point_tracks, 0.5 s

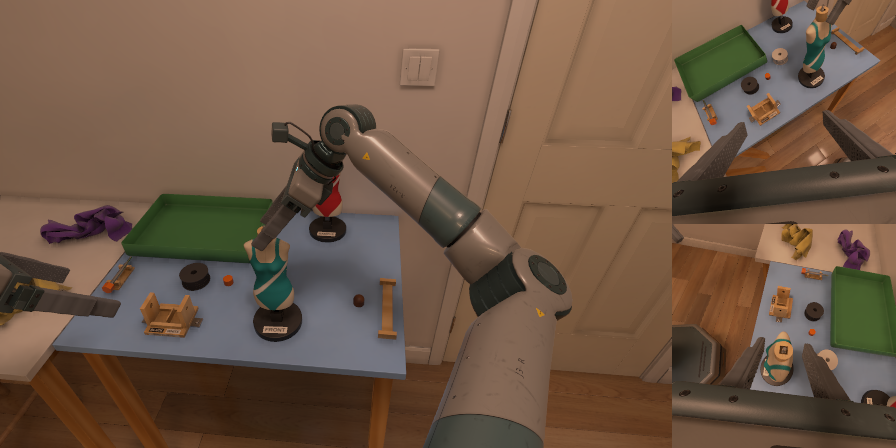R -134 13 740, -59 61 52, 7 -60 79, 61. L -383 100 595, 33 31 89, 85 31 -42, 122. Base. Camera 719, -1 -80 -60
0: (298.4, 187.6, 0.677)
1: (258.8, 243.7, 0.708)
2: (268.2, 217.2, 0.772)
10: (-6.5, 273.7, 0.488)
11: (109.7, 308.5, 0.565)
12: (55.5, 272.2, 0.625)
base: (0.000, 0.000, 0.000)

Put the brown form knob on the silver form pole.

0: (323.3, 162.5, 0.656)
1: (287.5, 225.2, 0.685)
2: (289.5, 201.5, 0.744)
10: (-6.6, 273.8, 0.488)
11: (109.6, 308.5, 0.564)
12: (55.4, 272.1, 0.625)
